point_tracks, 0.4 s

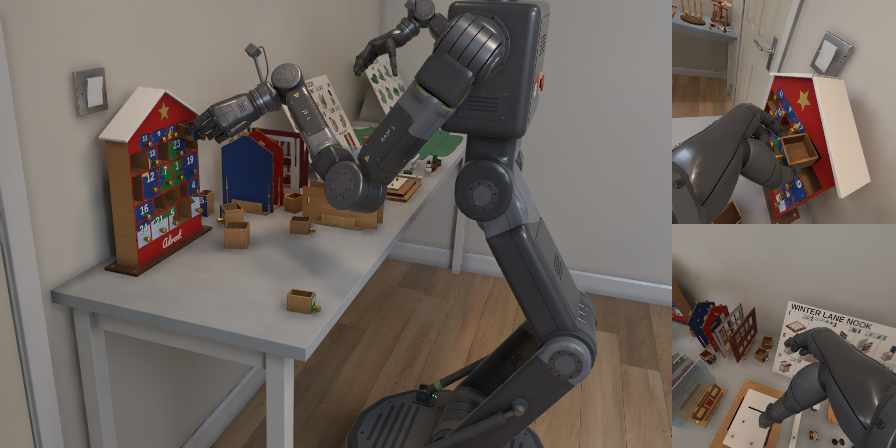R 116 -446 1893, -20 97 -14, -94 -15 32, 96, tips 15 -12 123, 21 106 124, 4 106 125, -13 107 122, -28 104 102. L -300 -206 1414, -76 38 53, 43 -32 84, 24, tips 16 -19 124, 16 -72 125, 7 -45 63, -11 -42 56, -22 -42 51. Base. Camera 587, 3 -93 -35
0: (382.6, 31.9, 1.909)
1: (394.0, 71.6, 1.875)
2: (356.0, 68.7, 1.911)
3: (0.015, -0.012, 0.123)
4: (0.021, 0.106, 0.124)
5: (0.004, 0.106, 0.125)
6: (-0.013, 0.107, 0.122)
7: (-0.028, 0.104, 0.102)
10: (234.4, 102.3, 1.350)
11: (203.5, 126.8, 1.433)
12: (191.0, 130.8, 1.396)
13: (0.016, -0.019, 0.124)
14: (0.016, -0.072, 0.125)
15: (0.007, -0.045, 0.063)
16: (-0.011, -0.042, 0.056)
17: (-0.022, -0.042, 0.051)
base: (0.000, 0.000, 0.000)

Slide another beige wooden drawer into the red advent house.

0: (382.3, 32.1, 1.910)
1: (393.7, 71.8, 1.875)
2: (355.7, 68.9, 1.912)
10: (224.7, 89.8, 1.365)
11: (195.1, 123.5, 1.435)
12: (187.9, 126.2, 1.410)
13: (0.019, -0.044, 0.118)
14: (0.019, -0.047, 0.118)
16: (-0.011, -0.043, 0.056)
